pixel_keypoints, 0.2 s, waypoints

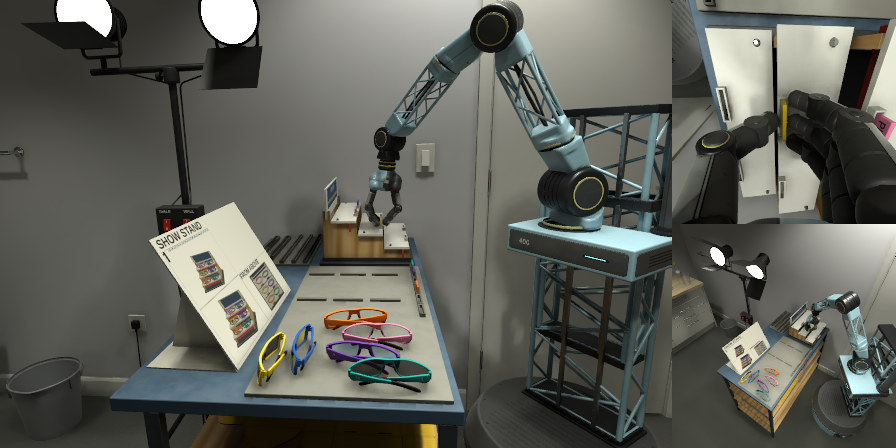R 160 -18 1486, -8 97 24, -99 -11 12, 9, tips 0 -18 176, 30 13 178, 0 15 178, -30 14 177. Base. Camera 452, -3 -98 -22

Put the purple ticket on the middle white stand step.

R547440499t500501500i500501500m500501500r500500500 B500500500
